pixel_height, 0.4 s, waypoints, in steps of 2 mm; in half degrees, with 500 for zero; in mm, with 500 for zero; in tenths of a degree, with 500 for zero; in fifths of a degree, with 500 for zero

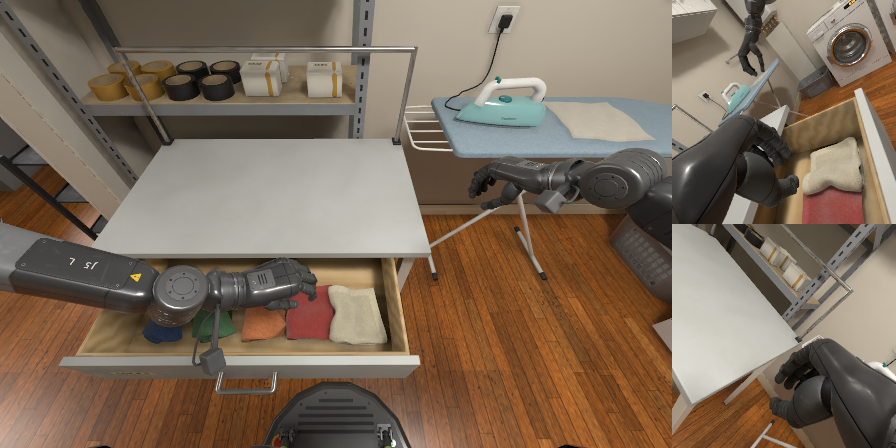R 316 410 408, -12 97 21, -46 -24 86, 18, tips 15 31 125, 21 63 126, 4 63 125, -13 63 122, -27 65 109. L -69 503 218, 32 93 17, -86 36 -37, 21, tips 15 -28 124, 21 -64 125, 4 -62 125, -13 -63 122, -28 -64 109. Base. Head 0 49. Camera 1384, 0 77 63, 100 0 0

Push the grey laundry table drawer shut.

R480197487499501499499t500500500i500499500m500500500r500501500l500500500 L285308442506485487487t500493500i500508500m500507500r500506500l500505500 B500500500
